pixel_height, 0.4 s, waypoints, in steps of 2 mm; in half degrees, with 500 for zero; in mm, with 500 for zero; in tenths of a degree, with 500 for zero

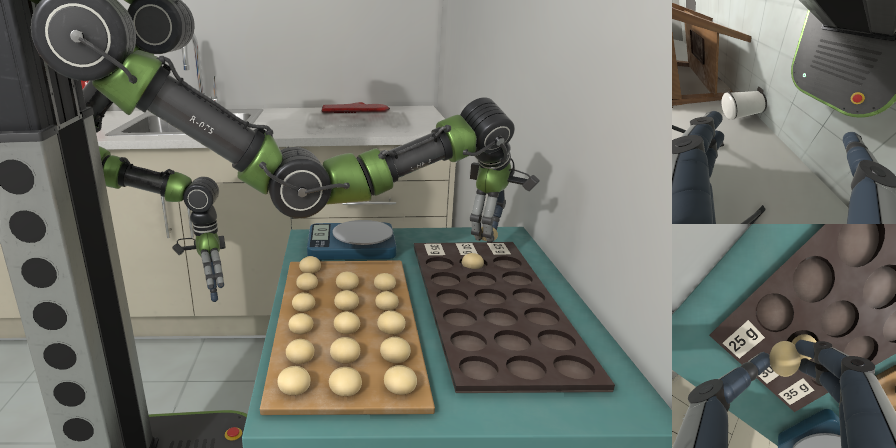R 297 424 998, -1 100 0, -57 0 -82, 27, tips 0 -23 145, 12 21 146, -12 22 146. L -308 638 1163, 20 76 -62, -24 65 72, 126, tips 0 75 145, 12 -74 147, -12 -74 147. Base. Camera 1351, -1 38 93, 100 2 0

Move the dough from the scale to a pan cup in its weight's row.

R506249445500509499486t500507498i500495499m500494498 L214289356 B500501500
